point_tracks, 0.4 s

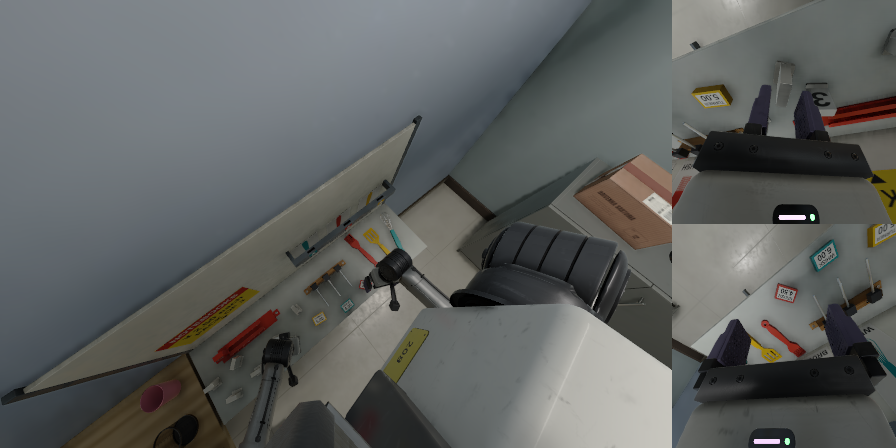R 159 213 804, -9 54 83, -96 17 -22, 94. L -174 457 846, 0 37 93, -98 17 -7, 32. Base. Camera 1036, 0 -36 -93
0: (389.2, 270.0, 0.704)
1: (393.6, 278.8, 0.816)
2: (364.5, 286.0, 0.791)
10: (281.9, 348.9, 0.734)
11: (282.2, 345.3, 0.844)
12: (295.8, 342.5, 0.848)
base: (0.000, 0.000, 0.000)

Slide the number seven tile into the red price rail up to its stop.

0: (389.3, 269.9, 0.704)
1: (393.7, 278.7, 0.817)
2: (364.5, 285.9, 0.792)
10: (282.8, 348.3, 0.743)
11: (282.9, 344.8, 0.853)
12: (296.4, 342.0, 0.856)
